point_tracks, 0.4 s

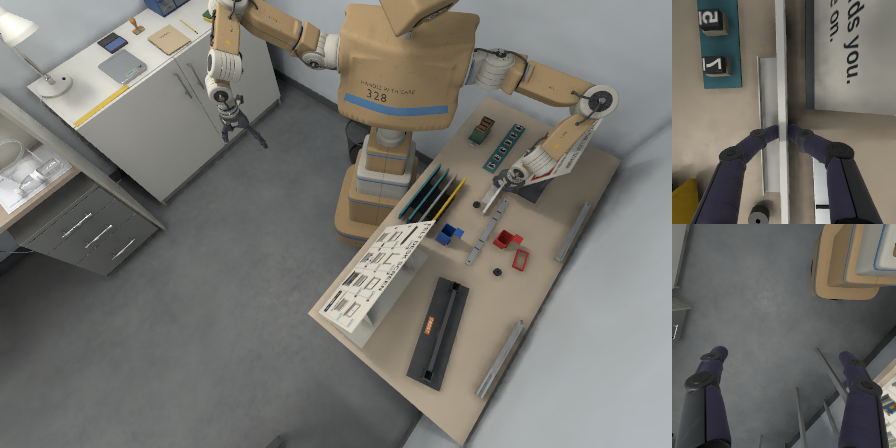R -319 -287 1101, 5 41 91, 97 18 -14, 126, tips 0 -74 146, 0 74 147. L 667 -148 1266, 16 18 97, 78 57 -24, 3, tips 0 10 145, 0 -10 146. Base. Camera 1149, -5 -41 -91
0: (232.2, 116.7, 0.992)
1: (225.0, 138.3, 1.111)
2: (263.9, 144.3, 1.091)
3: (0.000, -0.074, 0.146)
4: (0.000, 0.074, 0.147)
10: (511.8, 176.8, 1.149)
11: (503.0, 188.0, 1.263)
12: (497.7, 184.8, 1.268)
13: (0.000, 0.010, 0.145)
14: (0.000, -0.010, 0.146)
base: (0.000, 0.000, 0.000)

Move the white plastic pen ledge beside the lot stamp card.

10: (511.8, 176.8, 1.149)
11: (505.7, 189.6, 1.260)
12: (495.0, 183.2, 1.271)
13: (0.000, 0.023, 0.146)
14: (0.000, -0.023, 0.146)
